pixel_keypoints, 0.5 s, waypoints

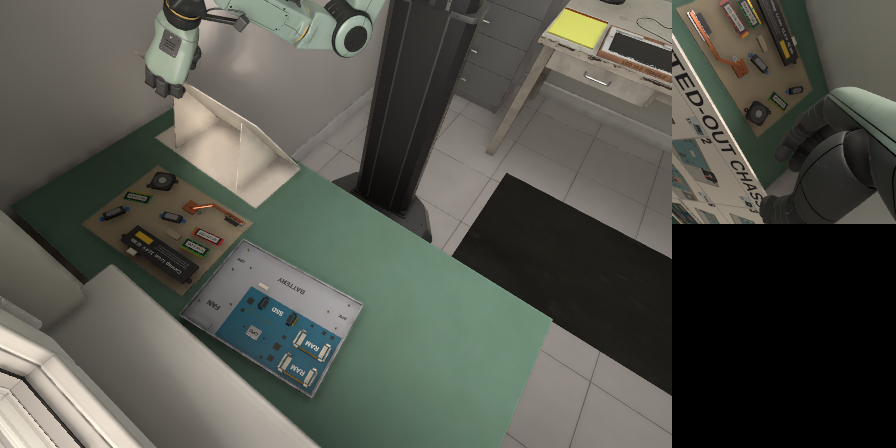R -339 -331 846, -26 -10 96, -48 88 -4, 40, tips 19 27 149, 27 86 150, 5 85 150, -16 86 145. Base. Camera 836, 7 -56 -82

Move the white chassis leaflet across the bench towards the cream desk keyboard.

R351273554361283547353305547t500510500i500490500m500490500r500489500 B500500500
